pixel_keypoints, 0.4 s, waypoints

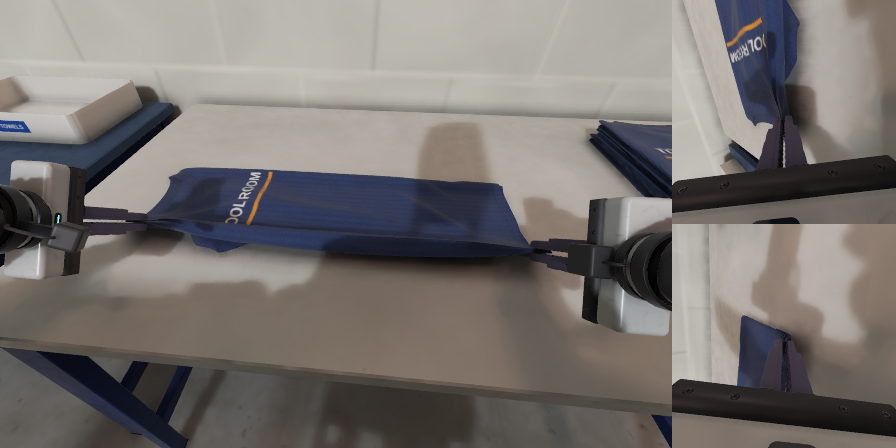R 303 41 449, 8 1 100, -7 100 0, 7. L -325 -4 498, 8 1 100, -7 100 0, 4. Base. Head 6 42. Camera 374, 0 -74 -67

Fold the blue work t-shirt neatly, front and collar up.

R779487478710475484709507484 L227435481299460486300442486 B500500500
